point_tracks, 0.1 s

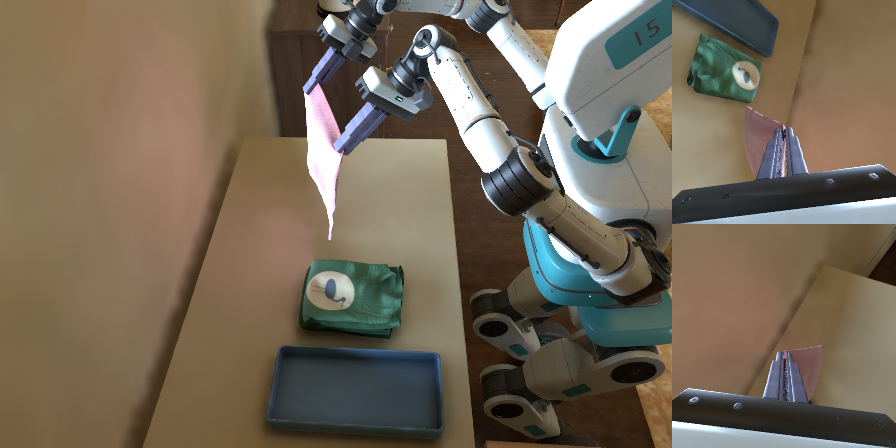R -58 -313 1259, -60 64 48, 74 21 64, 3. L 16 -155 1085, -61 61 50, -73 -19 -66, 8. Base. Camera 1790, -5 -70 -72
0: (341.2, 46.9, 1.201)
1: (306.1, 86.2, 1.252)
2: (313.7, 89.8, 1.266)
10: (382.2, 101.9, 1.025)
11: (337.8, 143.3, 1.076)
12: (347.8, 147.2, 1.094)
base: (0.000, 0.000, 0.000)

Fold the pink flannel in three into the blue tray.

0: (341.3, 46.9, 1.201)
1: (306.5, 86.3, 1.253)
2: (313.4, 89.6, 1.266)
10: (382.2, 101.9, 1.025)
11: (338.1, 143.4, 1.076)
12: (347.4, 147.1, 1.093)
